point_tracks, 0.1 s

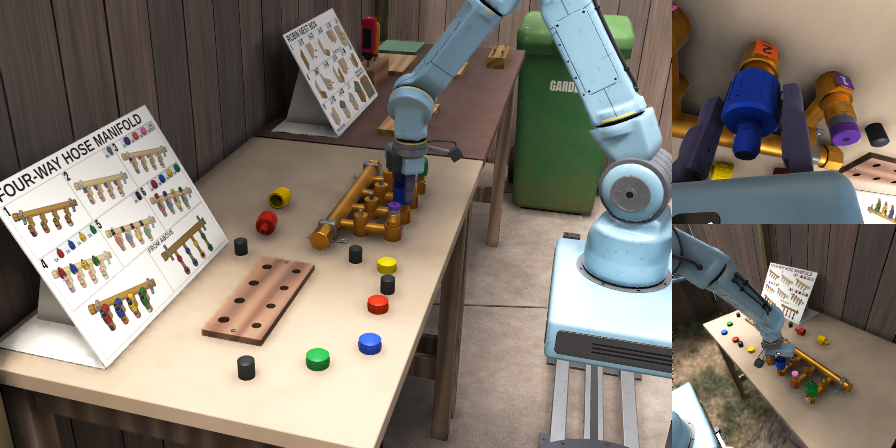R 142 -58 1482, -1 90 44, 32 42 -85, 47. Camera 662, 0 -90 -44
0: (409.6, 136.7, 1.430)
1: (399.9, 187.7, 1.510)
2: (413.4, 200.5, 1.453)

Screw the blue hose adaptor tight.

0: (413.9, 135.7, 1.435)
1: (397.7, 188.4, 1.507)
2: (424.2, 197.6, 1.466)
